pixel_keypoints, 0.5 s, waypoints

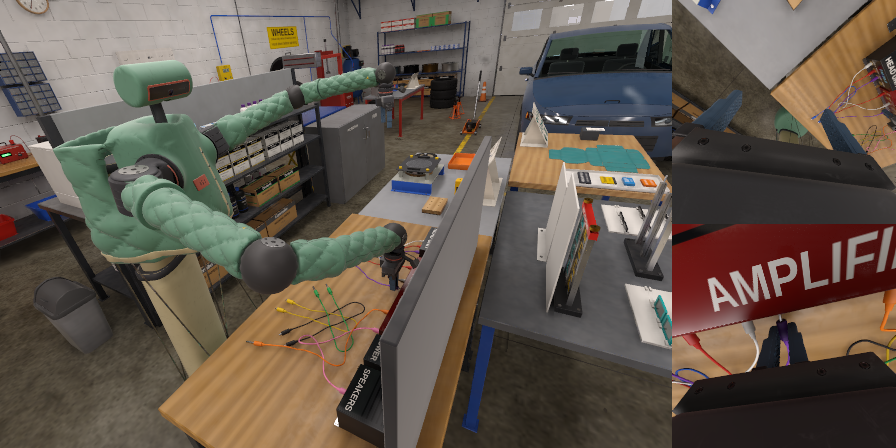R 208 219 1147, 10 86 49, -48 48 -74, 13. L 235 -475 1497, 9 87 49, 10 48 -87, 110. Base. Camera 814, -10 -87 -49

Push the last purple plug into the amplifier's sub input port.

R558550497560588494558593501 L548307500 B500500500
